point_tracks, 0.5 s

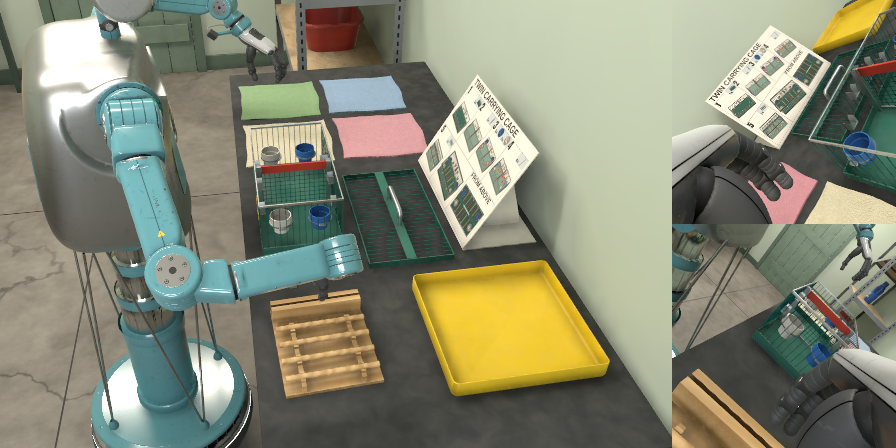R -32 131 1371, -2 73 68, -21 -67 71, 25, tips 15 28 124, 21 67 125, 4 69 125. L -195 -414 1898, 9 81 58, -94 -12 31, 56, tips 15 -12 125, 21 -82 126, 4 -82 126. Base. Camera 1855, -1 -80 -60
0: (319.3, 245.6, 1.289)
1: (321.3, 295.7, 1.355)
2: (317.0, 279.3, 1.387)
3: (0.015, 0.028, 0.124)
4: (0.021, 0.067, 0.125)
5: (0.004, 0.069, 0.125)
10: (259.1, 34.4, 1.829)
11: (253.4, 75.2, 1.910)
12: (277.9, 76.6, 1.886)
13: (0.015, -0.012, 0.125)
14: (0.021, -0.082, 0.126)
15: (0.004, -0.082, 0.126)
base: (0.000, 0.000, 0.000)

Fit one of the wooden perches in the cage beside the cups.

0: (318.9, 277.7, 1.333)
1: (321.1, 324.8, 1.399)
2: (316.6, 307.1, 1.433)
3: (0.015, 0.025, 0.124)
4: (0.021, 0.069, 0.125)
5: (0.004, 0.068, 0.125)
10: (259.1, 34.5, 1.829)
11: (253.5, 75.2, 1.910)
12: (277.9, 76.6, 1.887)
